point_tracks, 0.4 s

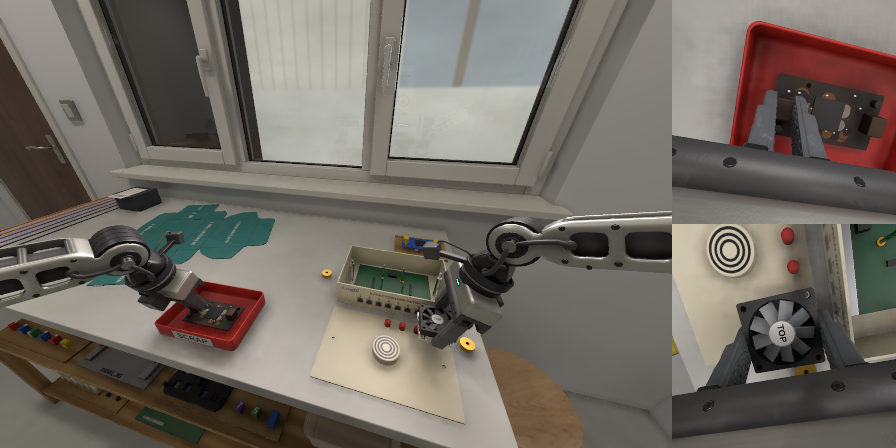R 191 190 421, -30 80 52, 26 -46 85, 59. L -316 178 501, 8 66 74, 97 10 -20, 15. Base. Camera 427, 0 -88 -48
0: (476.6, 281.5, 0.358)
1: (439.4, 343.1, 0.387)
2: (434.3, 307.5, 0.455)
10: (157.8, 276.6, 0.412)
11: (200.4, 304.0, 0.498)
12: (187.2, 301.3, 0.505)
base: (0.000, 0.000, 0.000)

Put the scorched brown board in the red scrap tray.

0: (476.8, 281.4, 0.358)
1: (439.0, 339.8, 0.392)
2: (434.7, 309.8, 0.449)
10: (158.8, 278.8, 0.414)
11: (198.2, 305.0, 0.502)
12: (190.6, 303.5, 0.506)
